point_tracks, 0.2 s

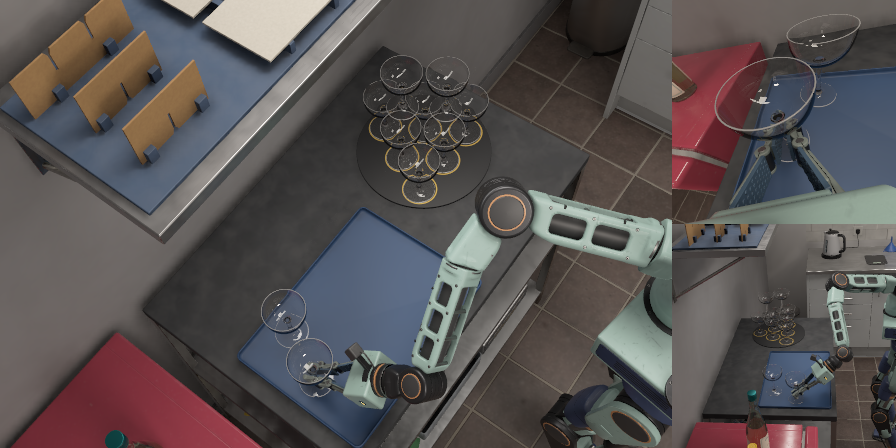R -42 307 1643, -71 7 70, 33 -84 42, 8. Camera 1623, -9 -47 -88
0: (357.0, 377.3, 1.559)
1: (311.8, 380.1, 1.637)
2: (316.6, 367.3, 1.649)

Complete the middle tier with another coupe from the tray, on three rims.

0: (357.1, 377.3, 1.559)
1: (312.1, 379.5, 1.638)
2: (316.4, 368.0, 1.649)
